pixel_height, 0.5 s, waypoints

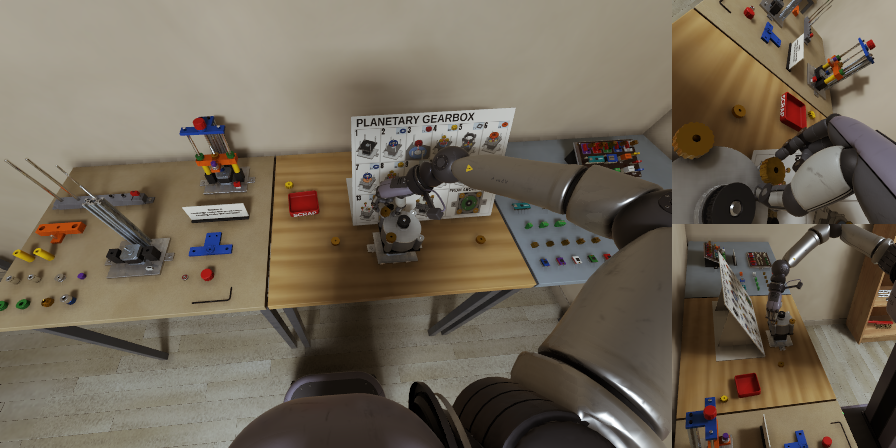R 124 542 399, 0 100 0, -94 0 33, 17, tips 12 19 105, 13 61 106, 5 36 62, -8 34 55. Base. Camera 669, 0 83 55, 100 0 0

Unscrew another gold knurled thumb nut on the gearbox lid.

R385210127500501501492t501506500i500495500m500500500r500500500 B500500500
